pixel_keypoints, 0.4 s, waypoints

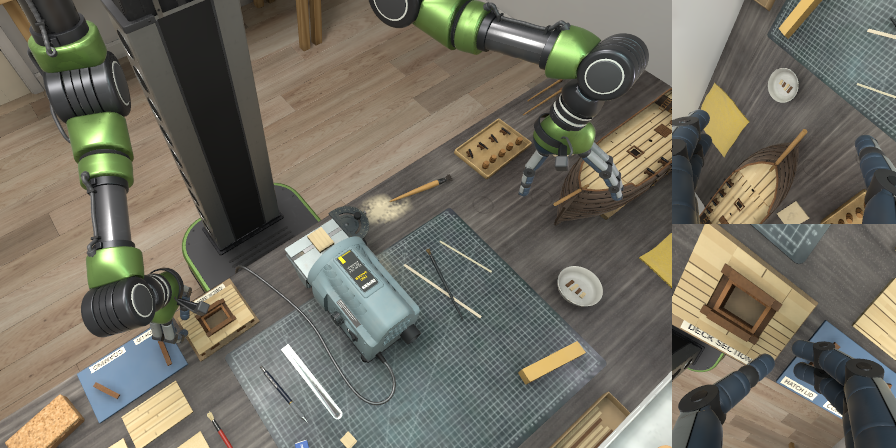R -294 187 902, 0 56 83, -21 81 -55, 16, tips 0 -17 145, 12 16 147, -12 16 147. L 408 -62 836, 37 71 60, -84 -3 55, 126, tips 0 75 145, 12 -74 147, -12 -74 147. Base. Camera 934, 0 -52 -85

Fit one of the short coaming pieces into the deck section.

R311630484339659484319678489t500500500i500501500m500500500 L724362500 B500500500
